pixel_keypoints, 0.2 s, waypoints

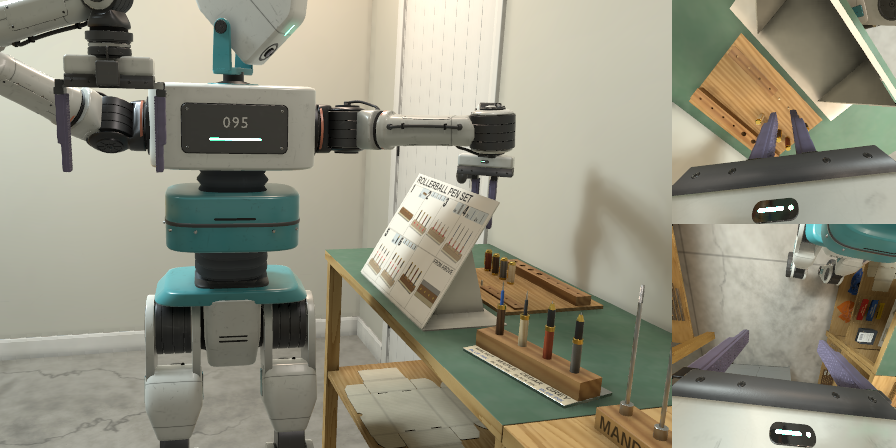R -351 -95 1043, -3 98 21, 98 -1 20, 128. L 356 -3 1612, -3 98 20, -94 -10 33, 24. Base. Camera 486, 3 -98 -21

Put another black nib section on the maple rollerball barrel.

R276294500230409500327410500 L643428518630497516649500520 B500500500
